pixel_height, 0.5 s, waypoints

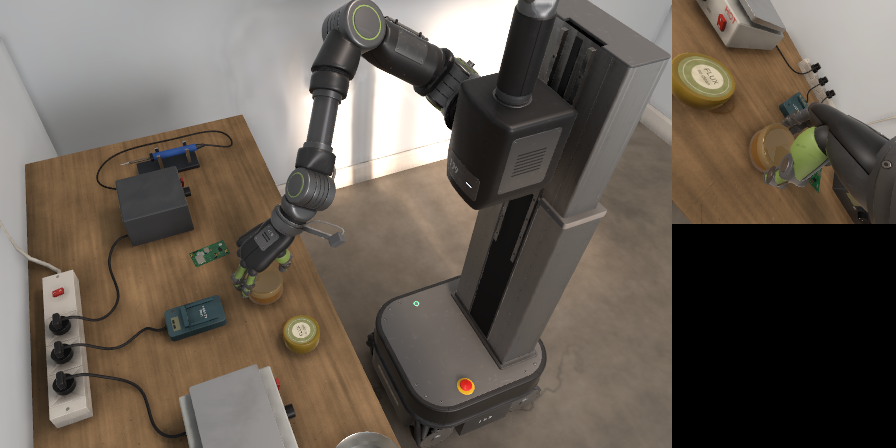R -137 845 635, -8 99 12, -83 0 -56, 71, tips 13 5 113, 26 94 112, 6 92 114, -12 48 55, -26 45 51. Camera 885, 0 74 68, 100 0 0

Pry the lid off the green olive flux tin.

R273281081507484507512t503492500i500507498m501510500r500498507l500498506
